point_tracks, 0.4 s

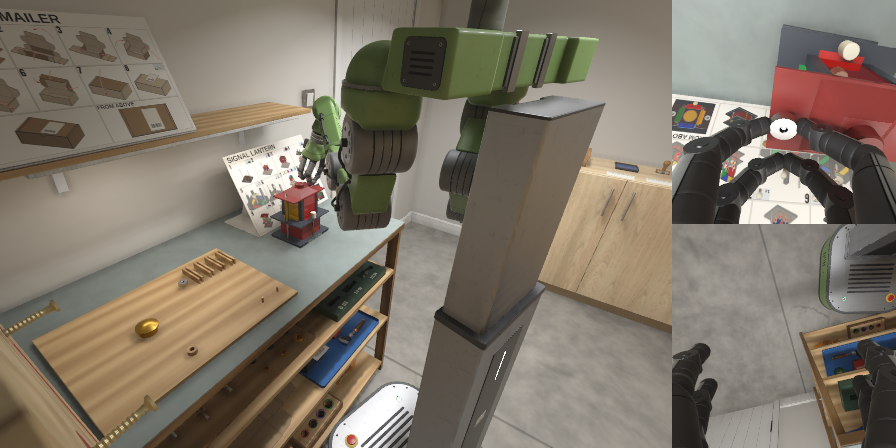R 511 -30 1232, -3 88 47, -76 29 -58, 126, tips 18 -74 147, 18 74 147, -18 74 147, -18 -74 147. L -100 -162 1227, -28 77 57, -46 41 -79, 19, tips 19 17 146, 18 -18 146, -18 -5 146, -18 5 146. Base. Camera 635, 3 -88 -48
0: (485.3, 183.4, 1.175)
1: (487.6, 209.2, 1.275)
2: (466.5, 220.5, 1.190)
3: (0.018, -0.074, 0.147)
4: (0.018, 0.074, 0.147)
5: (-0.018, 0.074, 0.147)
6: (-0.018, -0.074, 0.147)
10: (315.5, 147.5, 1.158)
11: (304.2, 179.4, 1.212)
12: (309.8, 176.0, 1.242)
13: (0.019, 0.017, 0.146)
14: (0.018, -0.018, 0.146)
15: (-0.018, -0.005, 0.146)
16: (-0.018, 0.005, 0.146)
base: (0.000, 0.000, 0.000)

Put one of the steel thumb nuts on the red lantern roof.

0: (485.3, 183.4, 1.175)
1: (487.7, 209.2, 1.275)
2: (466.6, 220.5, 1.190)
10: (310.9, 148.3, 1.149)
11: (307.1, 177.0, 1.233)
12: (313.7, 176.9, 1.235)
13: (0.018, 0.003, 0.140)
14: (0.018, 0.002, 0.139)
15: (-0.018, 0.012, 0.137)
16: (-0.018, -0.012, 0.137)
